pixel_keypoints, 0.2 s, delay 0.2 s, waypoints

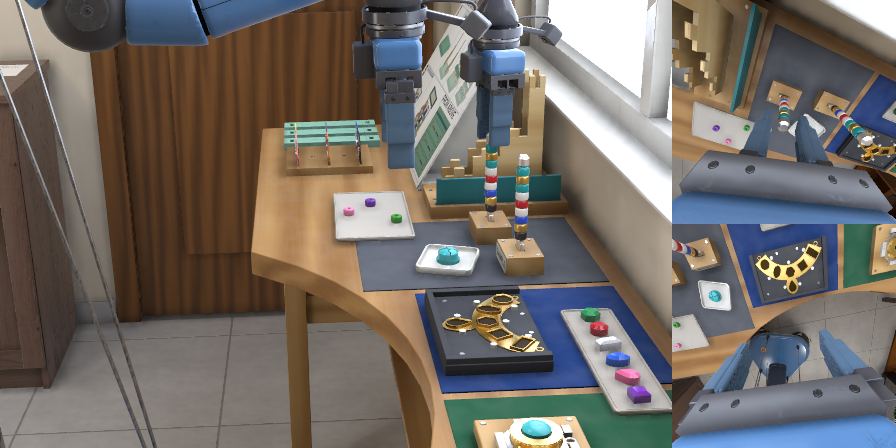R 69 -90 1178, 4 94 35, 2 35 -94, 94. L 220 -127 1475, 2 94 35, 23 33 -91, 35. Base. Camera 553, -3 -94 -35

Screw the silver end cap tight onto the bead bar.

R558219500 L657229498662364497647348500 B500500500
